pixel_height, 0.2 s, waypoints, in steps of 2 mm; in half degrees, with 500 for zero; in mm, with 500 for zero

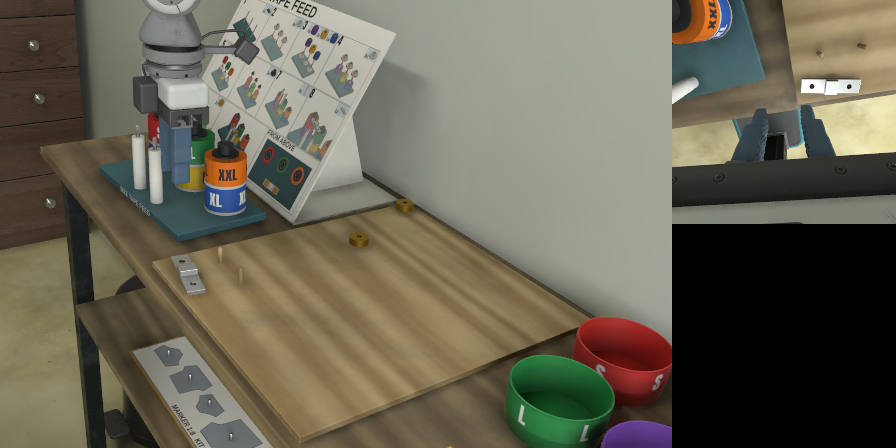R -171 375 870, -1 100 0, 48 1 -88, 32. Camera 1319, 3 45 89, 100 -7 0

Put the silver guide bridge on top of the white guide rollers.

R181204455499506499500
